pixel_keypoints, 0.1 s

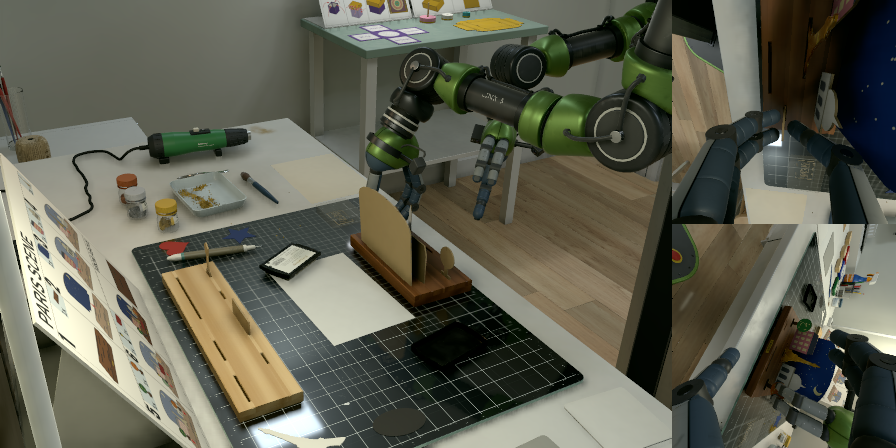R 246 -50 1219, -33 84 -42, -8 -47 -88, 99, tips 0 -59 146, 12 57 146, -12 57 147. L 100 -23 1235, 8 86 51, -91 27 -31, 7, tips 0 12 146, 12 -12 146, -12 -12 147. Base. Camera 634, 0 -88 -47

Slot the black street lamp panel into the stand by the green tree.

R661370500641481502647425498t500500500i500500500m500500500 L555383500549483499565475501t500504500i500498500m500498500 B500500500
